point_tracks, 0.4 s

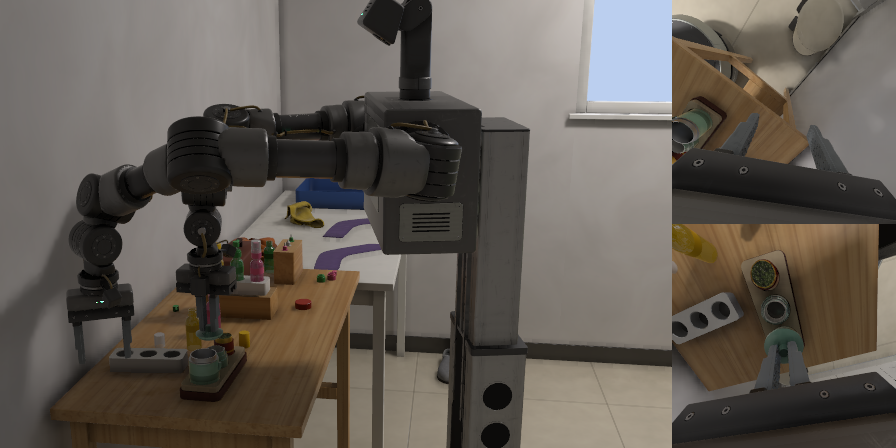R -257 203 1571, 1 97 26, 98 4 -20, 12. L -417 232 1399, 0 97 26, -95 8 -30, 68. Camera 733, 0 -97 -26
0: (204.6, 267.0, 1.540)
1: (200.3, 322.9, 1.575)
2: (215.5, 324.0, 1.568)
10: (98.4, 289.1, 1.369)
11: (78.2, 355.3, 1.386)
12: (128.7, 348.8, 1.412)

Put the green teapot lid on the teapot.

0: (198.3, 276.7, 1.518)
1: (196.7, 333.4, 1.550)
2: (206.2, 334.2, 1.546)
10: (98.6, 289.1, 1.369)
11: (78.3, 355.3, 1.386)
12: (128.8, 348.9, 1.412)
